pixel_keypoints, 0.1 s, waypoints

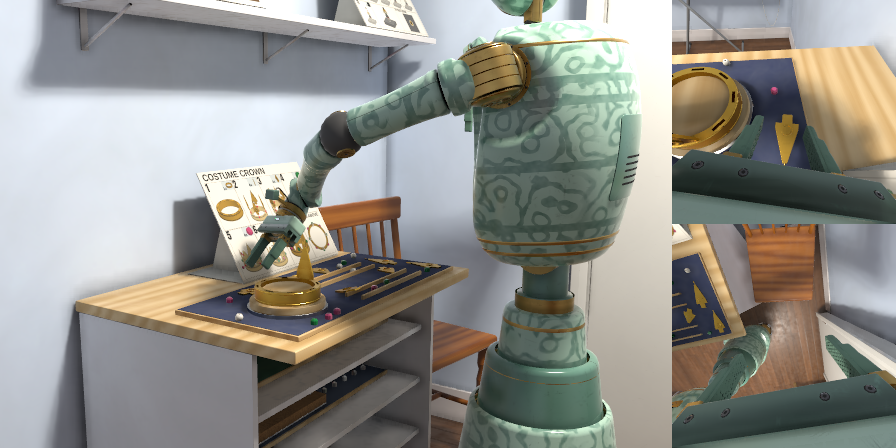R 408 -281 2076, 0 99 17, 54 -14 83, 110. L -175 87 1630, -50 78 -39, -64 -2 77, 56. Base. Camera 438, 0 -99 -17

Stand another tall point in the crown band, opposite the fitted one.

R640291500 L445505500408563499428571502 B500500500
